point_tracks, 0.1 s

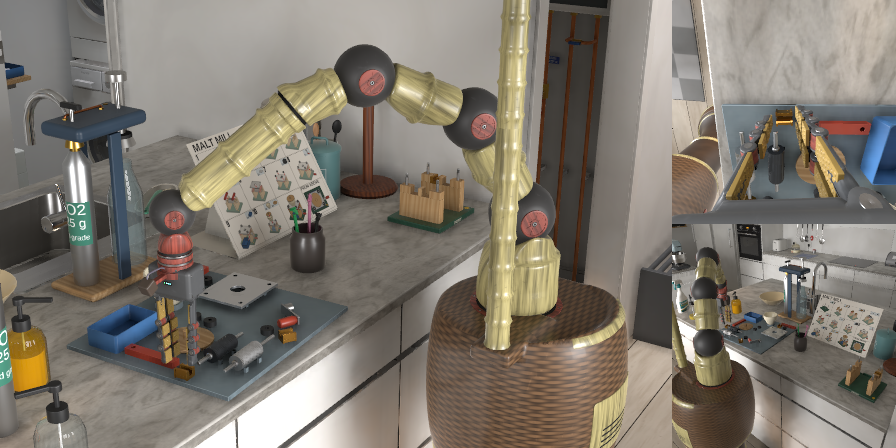R -288 237 1928, 0 93 37, -89 -17 43, 35. Base. Camera 990, 0 -93 -36
0: (177.0, 291.8, 1.884)
1: (192.9, 353.4, 1.916)
2: (168.6, 346.8, 1.940)
base: (0.000, 0.000, 0.000)

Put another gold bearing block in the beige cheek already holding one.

0: (177.6, 294.6, 1.887)
1: (193.5, 356.1, 1.919)
2: (169.1, 349.4, 1.943)
